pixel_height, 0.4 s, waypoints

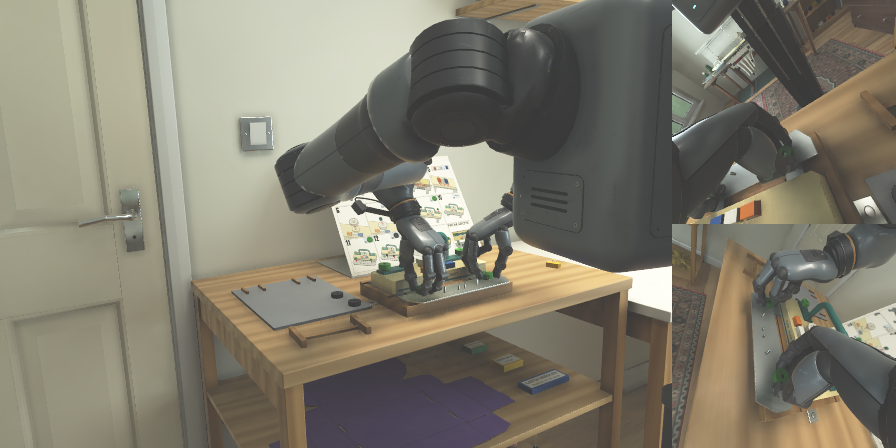R 305 308 1055, 1 100 0, -100 1 9, 18, tips 16 29 123, 25 64 125, 6 63 124, -13 42 57. L 152 307 973, -1 100 1, -58 -1 81, 17, tips 18 -30 123, 25 -63 124, 6 -65 124, -14 -43 57. Base. Camera 356, -1 18 98, 100 4 0

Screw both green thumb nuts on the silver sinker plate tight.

R487271047500450500503t501498500i500501500m500502500r500499501 L421285048500450499504t500502500i500498500m500498500r500500500 B500500500
